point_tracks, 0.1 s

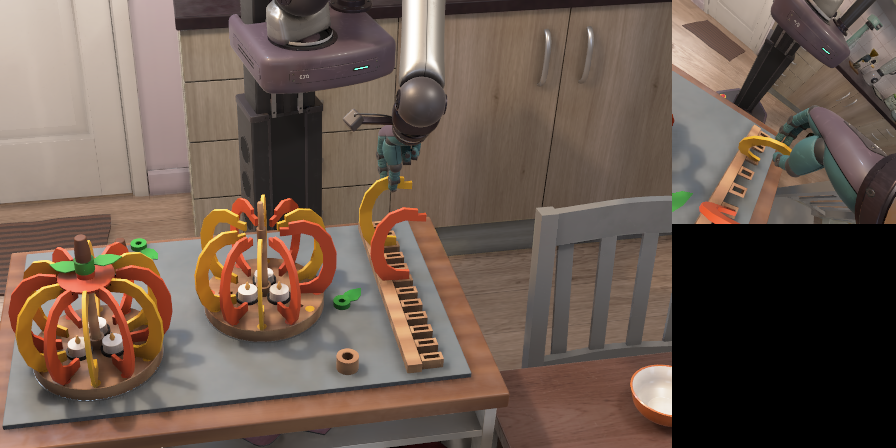R 96 -77 1754, -1 83 56, -16 -55 82, 16, tips 15 32 124, 24 62 125, 6 62 125, -10 40 66, -22 39 59. Base. Camera 1076, 1 -83 -56
0: (392.9, 117.3, 1.687)
1: (392.2, 183.8, 1.740)
2: (387.9, 173.3, 1.769)
3: (0.015, 0.032, 0.124)
4: (0.024, 0.062, 0.125)
5: (0.006, 0.062, 0.125)
6: (-0.010, 0.040, 0.066)
7: (-0.022, 0.039, 0.059)
base: (0.000, 0.000, 0.000)

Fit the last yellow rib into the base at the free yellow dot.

0: (393.1, 117.1, 1.687)
1: (392.4, 183.5, 1.740)
2: (388.3, 173.2, 1.768)
3: (0.015, 0.034, 0.124)
4: (0.023, 0.061, 0.125)
5: (0.006, 0.061, 0.125)
7: (-0.021, 0.039, 0.059)
